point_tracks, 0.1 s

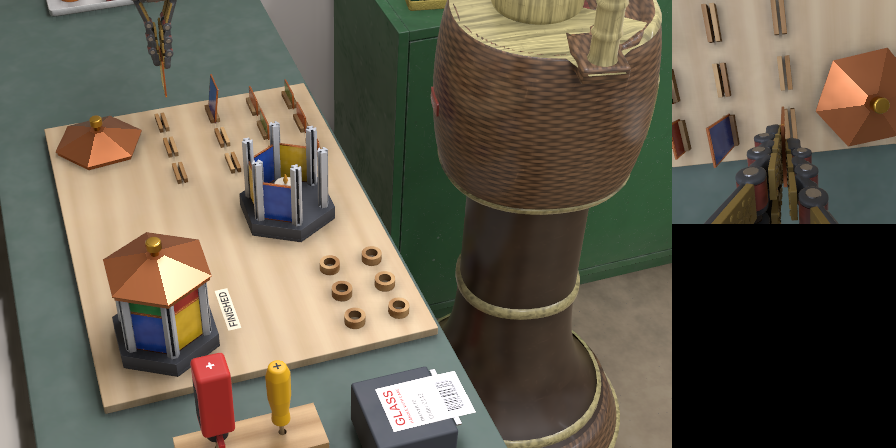R -307 -296 1950, -1 76 65, -97 15 -19, 2. Base. Camera 2111, 0 -76 -65
0: (152.8, -8.3, 1.873)
1: (165.7, 52.6, 1.952)
2: (153.3, 54.1, 1.948)
base: (0.000, 0.000, 0.000)

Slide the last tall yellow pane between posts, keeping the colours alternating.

0: (165.4, -11.2, 1.836)
1: (178.3, 51.1, 1.915)
2: (166.5, 52.0, 1.913)
